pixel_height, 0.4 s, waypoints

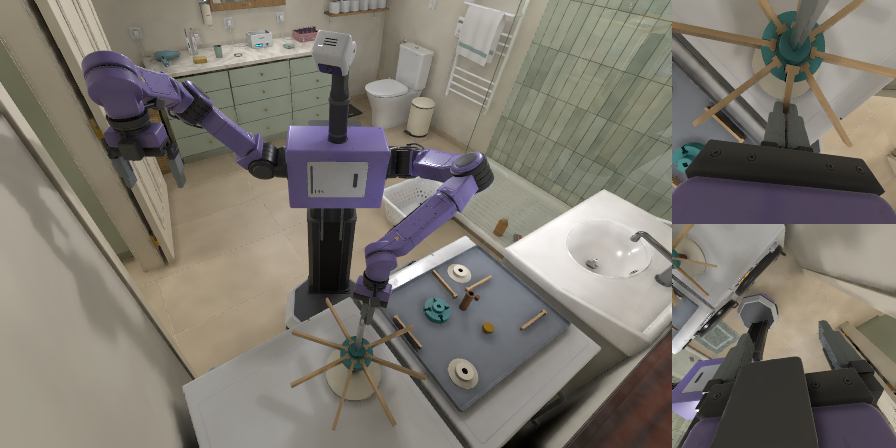R -371 441 567, 0 100 0, -100 0 -4, 94. L 119 847 478, -10 95 -29, -95 0 32, 7. Base. Camera 1022, 3 70 71, 100 -4 0

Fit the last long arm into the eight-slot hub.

R155179581 L364321159500500500493 B500500500
